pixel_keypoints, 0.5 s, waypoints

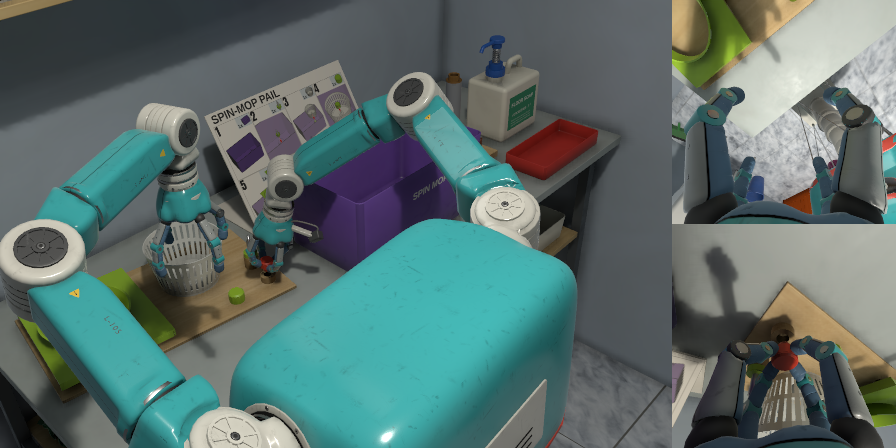R -143 76 1527, -22 76 61, -86 15 -49, 21, tips 0 -17 122, 18 0 123, 0 17 123, -16 0 122. L -227 43 1171, 6 83 55, 66 -45 60, 108, tips 0 61 123, 61 0 124, 0 -61 124, -61 0 124. Base. Camera 961, -5 -83 -55

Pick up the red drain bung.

R444458433440528434427533438t500520488i470500480m501471481r527500482 L344442500380517492333561508t500488500i480500500m500520500r520500500
